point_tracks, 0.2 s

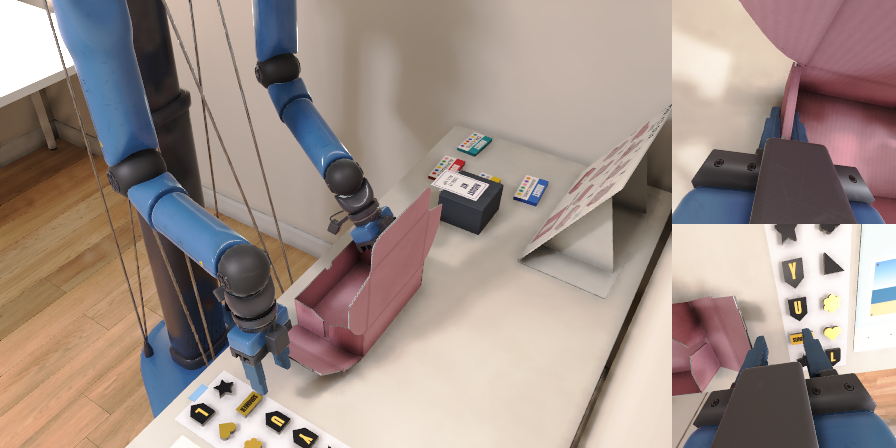R -109 247 1041, 11 81 57, -56 53 -64, 50. L 129 90 1318, 50 83 25, -55 53 -64, 14. Base. Camera 937, 0 -77 -64
0: (256.4, 319.6, 0.972)
1: (282.6, 357.7, 1.063)
2: (256.1, 386.6, 1.018)
10: (368.3, 218.7, 1.288)
11: (392.2, 270.6, 1.307)
12: (400.1, 261.4, 1.329)
base: (0.000, 0.000, 0.000)

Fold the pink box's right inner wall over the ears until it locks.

0: (261.6, 315.7, 0.982)
1: (287.4, 353.9, 1.073)
2: (261.2, 382.3, 1.028)
10: (368.1, 220.2, 1.293)
11: (393.0, 271.3, 1.312)
12: (400.2, 262.8, 1.332)
